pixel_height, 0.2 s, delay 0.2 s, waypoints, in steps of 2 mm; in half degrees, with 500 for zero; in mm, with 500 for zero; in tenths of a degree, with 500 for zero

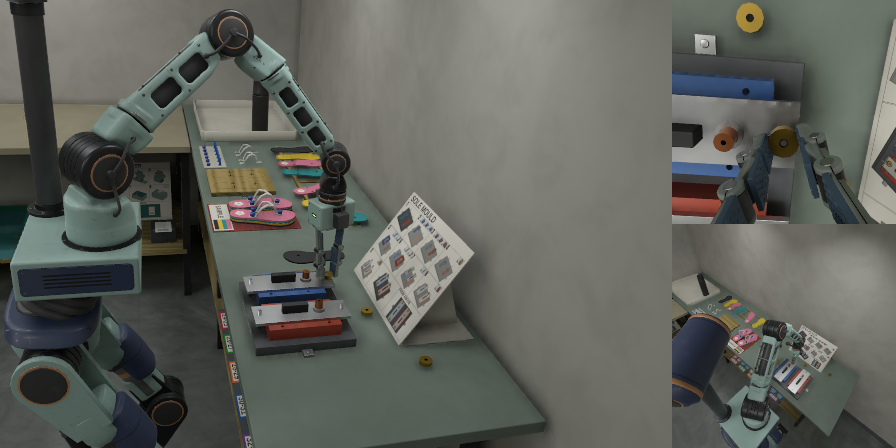R 36 741 1362, 1 100 0, 82 -1 57, 26. Base. Camera 1559, 3 41 91, 100 -8 0

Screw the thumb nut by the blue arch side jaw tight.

R326268409501584500496 B500500500
